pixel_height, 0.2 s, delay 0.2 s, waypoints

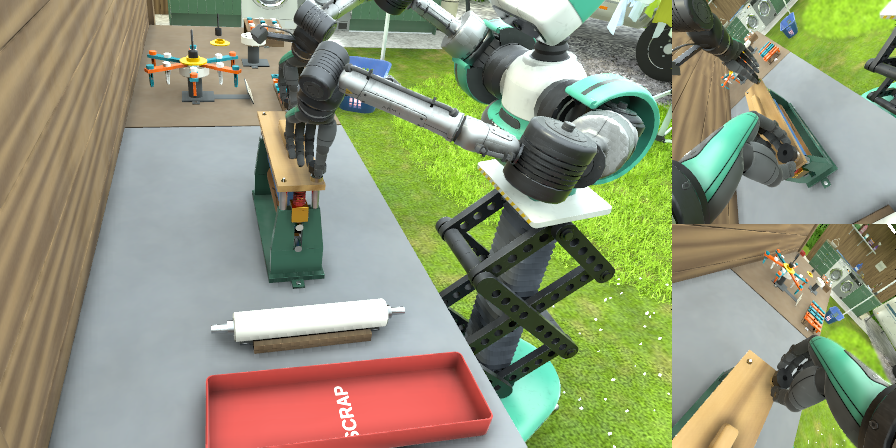R -67 424 1116, 0 100 0, -32 0 95, 26, tips 15 25 124, 21 66 125, 4 67 125, -13 63 121, -27 66 110. L 3 421 823, 0 100 -2, 14 -2 -99, 25, tips 14 -27 124, 22 -67 126, 4 -67 125, -12 -62 122, -27 -64 110. Base. Camera 664, 5 55 83, 100 -8 0

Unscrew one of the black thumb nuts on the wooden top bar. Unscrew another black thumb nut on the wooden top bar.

R290101241500440500483t500514496i500494498m500497500r500499500l500499500 L317163244501440501484t502486496i499509498m500502500r500501500l500501500 B500500500
